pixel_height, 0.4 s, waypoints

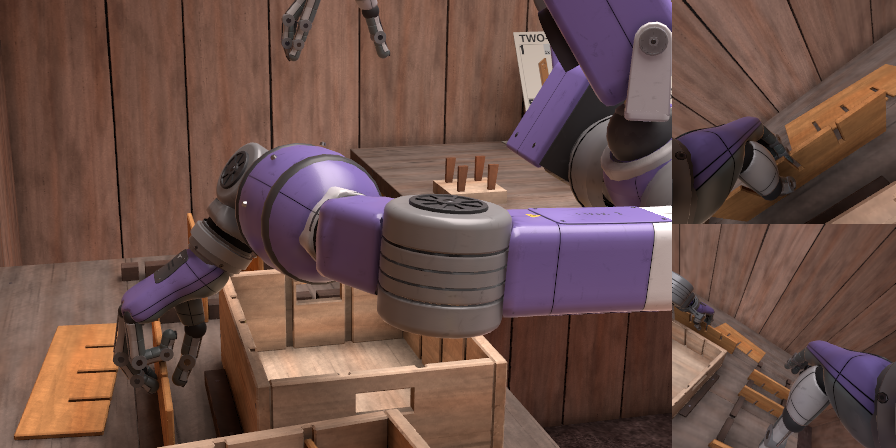R 2 157 1313, 0 100 0, -99 0 -16, 96, tips 15 -12 123, 21 106 124, 4 106 125, -13 107 122. L -177 441 941, 0 100 0, 98 0 22, 13, tips 15 -32 124, 24 -60 125, 7 -59 125, -10 -41 66. Base. Camera 506, 0 29 96, 100 0 0

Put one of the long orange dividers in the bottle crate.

R337049349 L163374065501501500487t500494500i500509500m500509500r500501500 B500500500
